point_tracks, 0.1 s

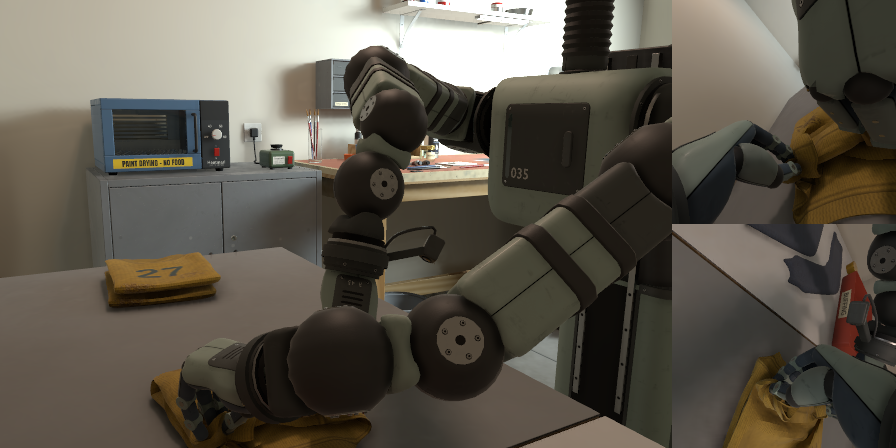R 3 162 568, -22 84 50, -3 51 -86, 0, tips 13 37 104, 17 48 105, 4 45 106, -10 41 102. L -104 176 514, -24 80 55, 75 52 -42, 1, tips 13 -31 105, 18 -43 105, 7 -45 106, -11 -38 102. Base. Camera 310, 1 -98 -19
0: (367.8, 291.4, 0.508)
1: (338.6, 376.8, 0.576)
2: (338.0, 391.7, 0.559)
3: (0.013, 0.037, 0.104)
4: (0.017, 0.048, 0.105)
5: (0.004, 0.045, 0.106)
6: (-0.010, 0.041, 0.102)
10: (240.6, 323.5, 0.448)
11: (228.1, 423.2, 0.510)
12: (213.0, 408.2, 0.518)
13: (0.013, -0.031, 0.105)
14: (0.018, -0.043, 0.105)
15: (0.007, -0.045, 0.106)
16: (-0.011, -0.038, 0.102)
base: (0.000, 0.000, 0.000)

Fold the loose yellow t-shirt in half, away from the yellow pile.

0: (366.2, 290.7, 0.507)
1: (338.2, 377.1, 0.575)
2: (337.6, 392.0, 0.558)
3: (0.016, 0.060, 0.091)
4: (0.017, 0.036, 0.100)
5: (0.004, 0.036, 0.101)
6: (-0.010, 0.043, 0.102)
10: (239.3, 322.9, 0.449)
11: (227.7, 423.3, 0.510)
12: (213.1, 409.0, 0.518)
13: (0.016, -0.058, 0.092)
14: (0.016, -0.029, 0.098)
15: (0.004, -0.035, 0.101)
16: (-0.011, -0.041, 0.102)
